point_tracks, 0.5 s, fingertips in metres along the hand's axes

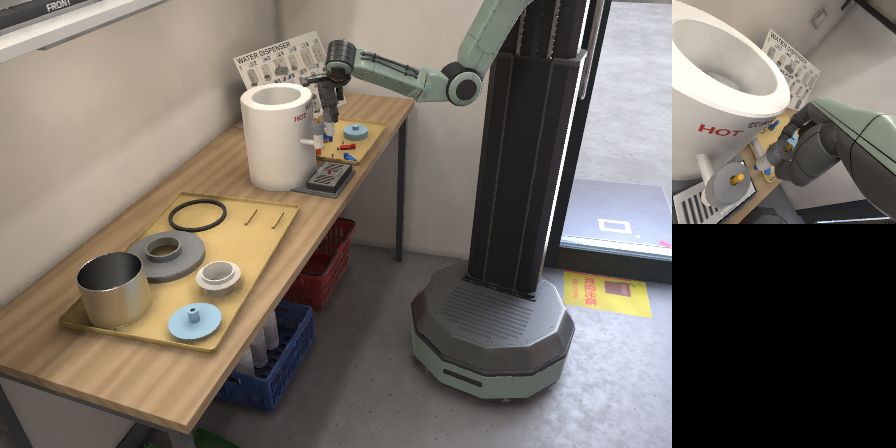R -17 -327 1721, 8 74 67, -23 -64 74, 16, tips 12 32 148, 26 81 150, 8 54 84, -13 50 75. Base. Camera 1683, -4 -83 -55
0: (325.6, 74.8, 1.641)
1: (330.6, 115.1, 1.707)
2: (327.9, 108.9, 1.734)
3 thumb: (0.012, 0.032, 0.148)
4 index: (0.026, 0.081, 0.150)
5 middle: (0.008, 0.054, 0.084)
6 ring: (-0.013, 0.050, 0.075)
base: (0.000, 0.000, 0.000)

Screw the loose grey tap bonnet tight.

0: (325.4, 74.5, 1.640)
1: (330.6, 115.4, 1.704)
2: (327.3, 107.9, 1.736)
3 thumb: (0.014, 0.027, 0.148)
4 index: (0.026, 0.086, 0.149)
